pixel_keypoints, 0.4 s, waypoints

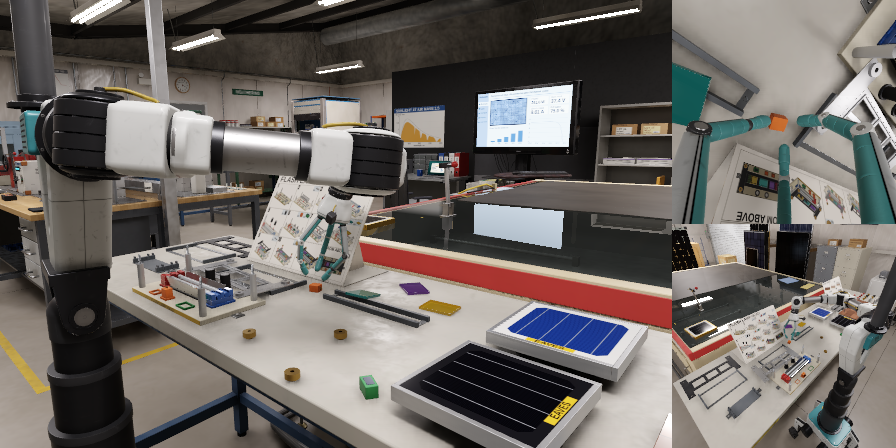R -49 118 1146, -28 91 31, -76 -41 50, 40, tips 0 -27 199, 23 13 199, -23 13 199. Base. Camera 374, -2 -98 -18

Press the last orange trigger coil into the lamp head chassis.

R506520493484587493478561512t500500500i500500500m500500500 B500500500
